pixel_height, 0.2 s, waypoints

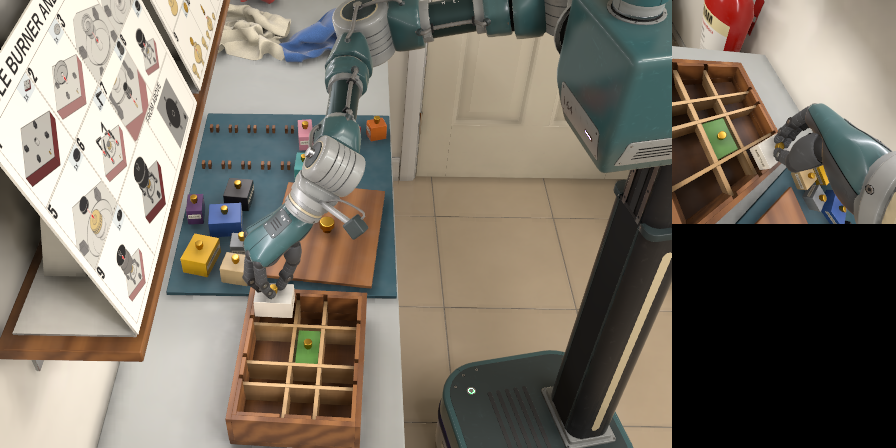R -99 928 814, -5 100 1, -87 -4 -49, 5, tips 15 35 124, 24 55 125, 6 56 126, -9 40 60, -20 37 56. Base. Camera 1043, 0 70 72, 100 0 0

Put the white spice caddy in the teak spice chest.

R273287110500500500495t501509497i499495498m500495498r500500500l501500500 B500500500
